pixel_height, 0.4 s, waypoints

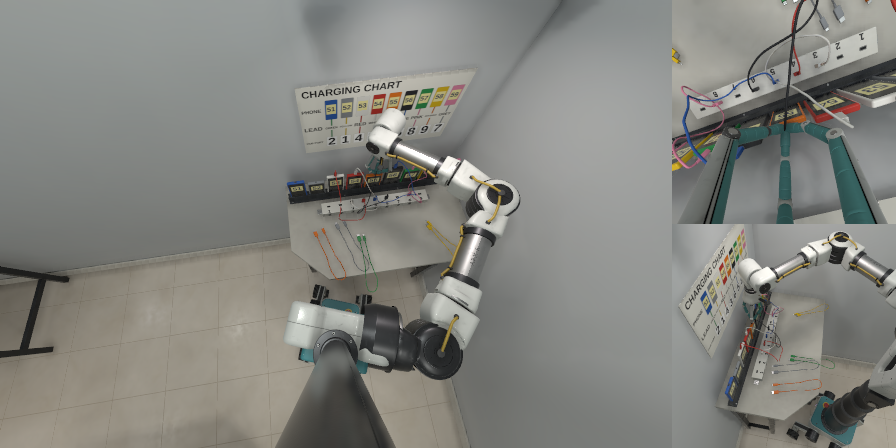R 170 904 591, 1 100 8, -75 -4 66, 0, tips 0 -5 200, 6 4 200, -2 4 198. Base. Camera 1080, 0 93 36, 100 0 0

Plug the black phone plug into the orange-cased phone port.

R376169181499500500522t500519493i479487490m519486491 B500500500
